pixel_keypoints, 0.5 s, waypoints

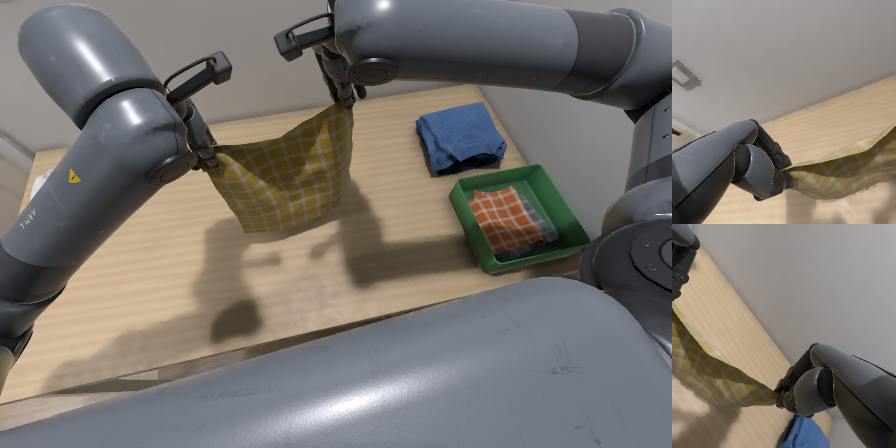R 13 -190 468, 20 52 83, -38 -74 55, 0, tips 15 44 123, 24 51 125, 6 51 126, -13 47 121. L -189 -105 464, 20 50 84, 48 70 -53, 0, tips 14 -39 124, 24 -50 125, 6 -50 125, -13 -47 121. Base. Camera 666, 0 -46 -89

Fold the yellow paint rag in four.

R494204523515334510509322517t506528487i498482492m500488494r500500500 L332296509379412497376401499t506471487i499518492m500510494r499500500 B500500500
